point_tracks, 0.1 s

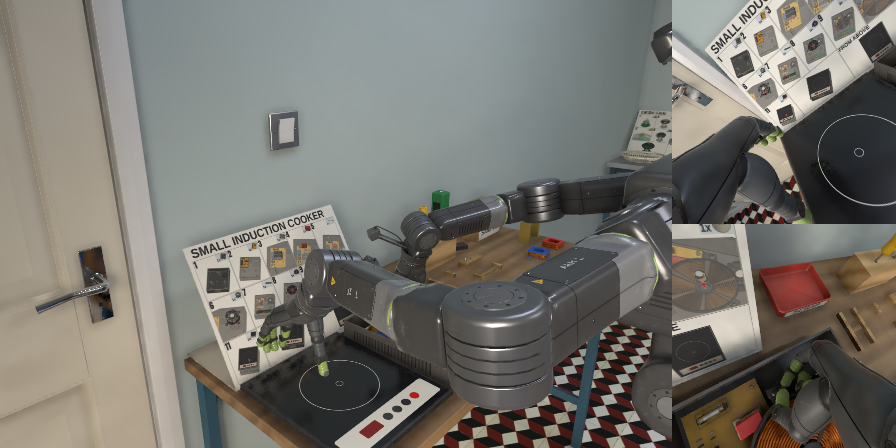R 143 207 1201, -21 98 0, 12 3 99, 0, tips 18 35 106, 19 54 108, 7 44 66, -10 42 59, -21 40 54. L -62 229 868, 2 95 32, 70 22 -68, 96, tips 15 12 123, 21 -106 124, 4 -106 125, -13 -107 122, -28 -104 102. Base. Camera 627, -2 -95 -32
0: (404.6, 259.9, 1.202)
1: (394.1, 309.0, 1.191)
2: (394.1, 307.8, 1.211)
3: (0.018, 0.035, 0.106)
4: (0.019, 0.054, 0.108)
5: (0.007, 0.044, 0.066)
6: (-0.010, 0.042, 0.059)
7: (-0.021, 0.040, 0.054)
10: (296.7, 292.0, 0.830)
11: (322.1, 367.8, 0.829)
12: (278.8, 341.2, 0.908)
13: (0.015, 0.012, 0.123)
14: (0.021, -0.106, 0.124)
15: (0.004, -0.106, 0.125)
16: (-0.013, -0.107, 0.122)
17: (-0.028, -0.104, 0.102)
base: (0.000, 0.000, 0.000)

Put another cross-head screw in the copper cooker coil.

0: (404.5, 260.4, 1.201)
1: (394.1, 309.5, 1.190)
2: (394.1, 308.2, 1.212)
3: (0.018, 0.033, 0.106)
4: (0.019, 0.057, 0.108)
5: (0.007, 0.044, 0.067)
6: (-0.011, 0.042, 0.060)
10: (296.6, 292.1, 0.830)
11: (322.0, 367.8, 0.829)
12: (278.7, 341.2, 0.908)
